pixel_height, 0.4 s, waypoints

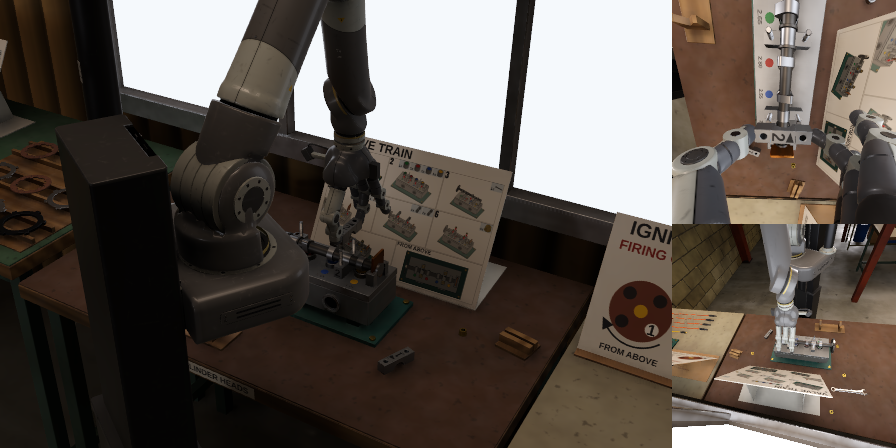R 25 869 1480, 0 100 0, 52 0 85, 70, tips 0 -49 176, 30 94 176, 0 45 178, -30 103 174. Base. Camera 1078, 0 51 86, 100 0 0

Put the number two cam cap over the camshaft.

R347227200500500500486t500513498i500500500m500480496r500506496 B500500500
